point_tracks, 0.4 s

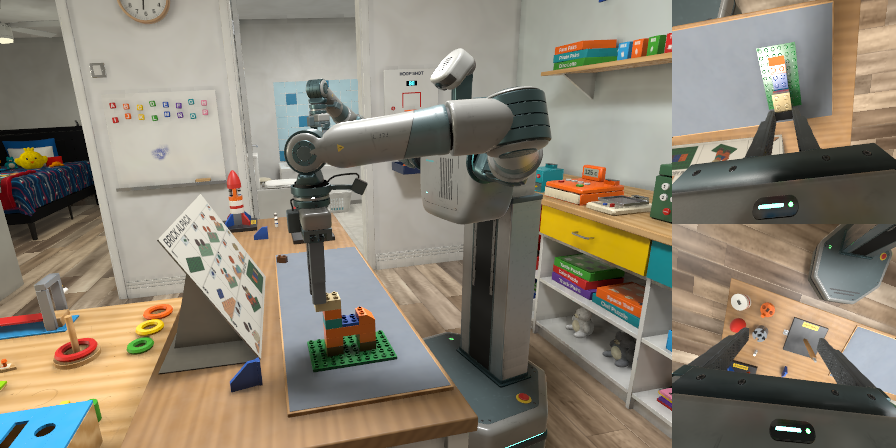R -59 -268 1612, 5 96 27, 34 24 -91, 128. L -34 126 745, 5 96 27, 17 26 -95, 31. Base. Camera 1224, -5 -96 -27
0: (318.4, 125.1, 1.580)
1: (314.8, 154.5, 1.679)
2: (326.3, 157.6, 1.545)
10: (312.6, 229.0, 0.713)
11: (318.5, 297.2, 0.721)
12: (314.9, 285.7, 0.770)
base: (0.000, 0.000, 0.000)

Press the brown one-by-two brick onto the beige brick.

0: (318.4, 125.1, 1.580)
1: (314.8, 154.5, 1.679)
2: (326.3, 157.5, 1.544)
10: (312.6, 229.4, 0.714)
11: (319.2, 299.9, 0.712)
12: (314.3, 284.1, 0.779)
